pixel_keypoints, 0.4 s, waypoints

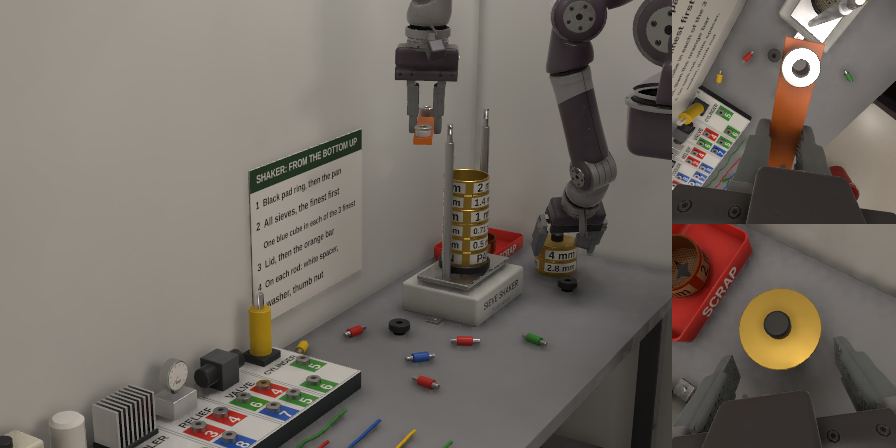R 430 40 2119, -7 60 80, 99 -4 12, 94. L 140 -156 1749, 0 95 32, 99 4 -12, 27. Base. Camera 776, -1 -95 -32

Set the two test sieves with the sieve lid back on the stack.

R734501519690558518747554518 L590236500600351501575349500 B500500500
